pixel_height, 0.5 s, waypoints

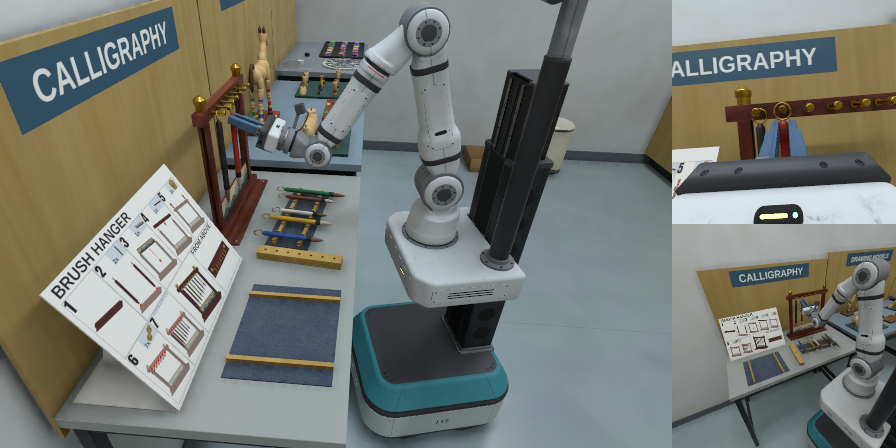R -244 373 1009, -94 -34 7, 7 0 100, 12. Base. Camera 687, 1 56 83, 100 -2 0

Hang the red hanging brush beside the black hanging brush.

R225120307500500500488
